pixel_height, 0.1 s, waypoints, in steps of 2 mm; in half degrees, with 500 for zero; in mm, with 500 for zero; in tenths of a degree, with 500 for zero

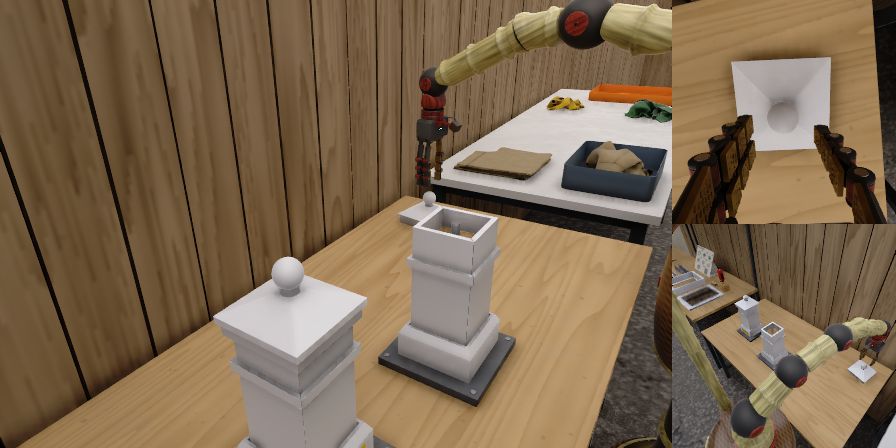R 263 500 1390, 0 100 0, 72 0 70, 58. Base. Camera 1388, -2 42 91, 100 5 0

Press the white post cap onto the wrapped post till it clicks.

R430176444500500500500 B500500500
